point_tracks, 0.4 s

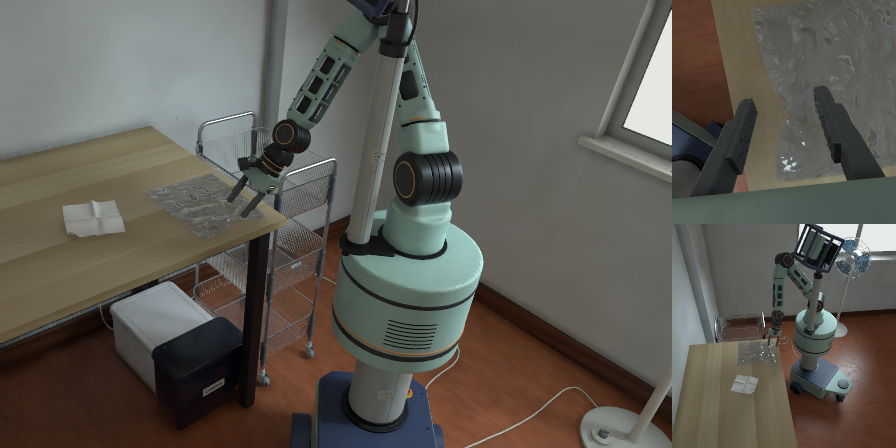R -251 -40 1587, -62 75 22, -65 -65 40, 49. Camera 1636, 13 -84 -53
0: (263.8, 170.7, 1.561)
1: (243.4, 216.1, 1.574)
2: (227.5, 198.6, 1.601)

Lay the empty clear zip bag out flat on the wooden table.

0: (264.6, 143.1, 1.510)
1: (239.2, 190.0, 1.504)
2: (225.0, 168.7, 1.559)
